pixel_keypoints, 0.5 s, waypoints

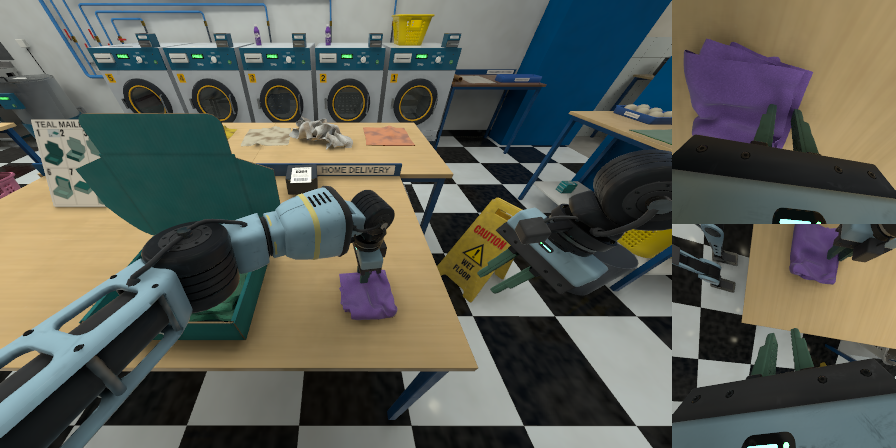R 273 95 389, -29 64 71, -40 -76 52, 20. L 70 131 590, 0 75 67, -13 -66 74, 22. Base. Head 0 42. Camera 514, 0 -74 -67

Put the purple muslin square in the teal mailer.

R724519500 L528512530522550525525569527 B500500500
